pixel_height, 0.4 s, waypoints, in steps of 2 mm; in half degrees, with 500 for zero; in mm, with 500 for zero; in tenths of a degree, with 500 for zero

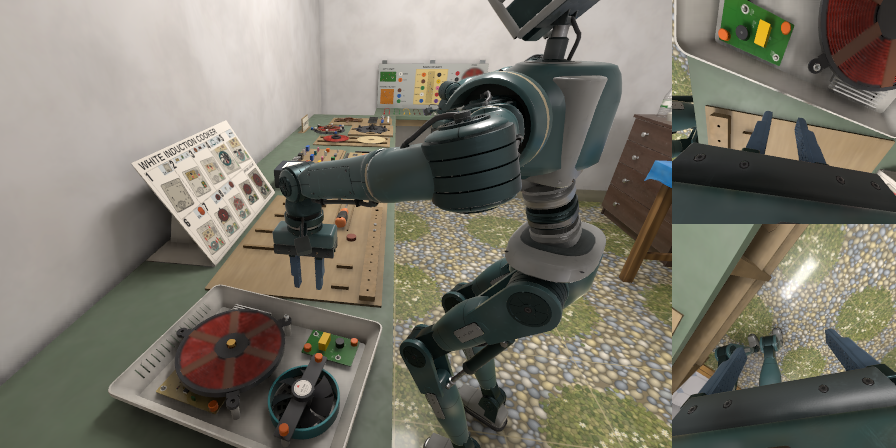R 379 353 1209, 0 100 0, 68 0 73, 110. L -58 415 539, 1 100 0, -98 1 18, 33. Base. Camera 1275, 0 47 88, 100 1 0

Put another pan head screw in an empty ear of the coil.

R440151461 L328259430500448500500 B500500500
